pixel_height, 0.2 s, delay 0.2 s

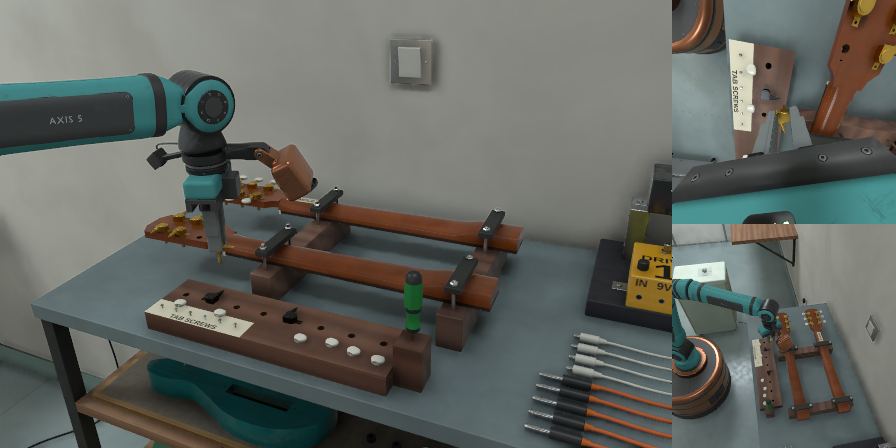R -209 431 880, 0 100 0, 7 0 100, 18. Base. Camera 555, -2 42 91, 100 4 0

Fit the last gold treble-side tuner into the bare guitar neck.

R211231131500538500483 B500500500
